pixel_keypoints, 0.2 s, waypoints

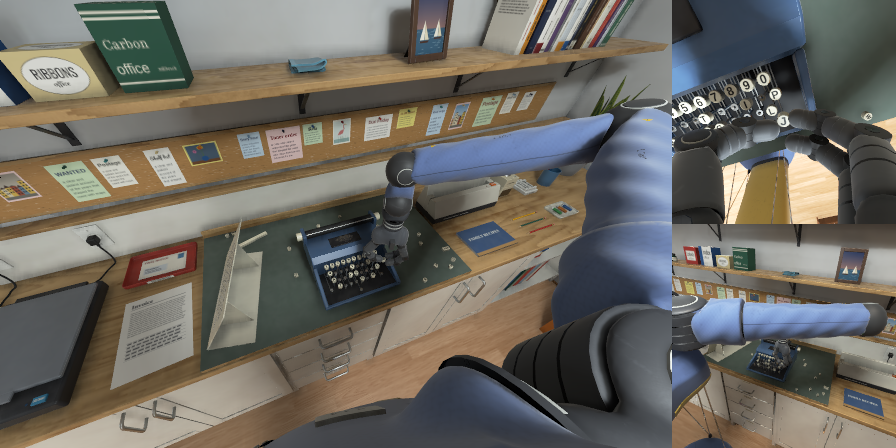R 168 128 830, 0 70 71, 100 3 -3, 7, tips 0 -17 159, 15 14 160, -15 12 160. Base. Head -20 45. Camera 799, 0 -70 -71

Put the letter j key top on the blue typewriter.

R535532508529565505533564507t500502500i500498499m500499499 B500500501 E505499
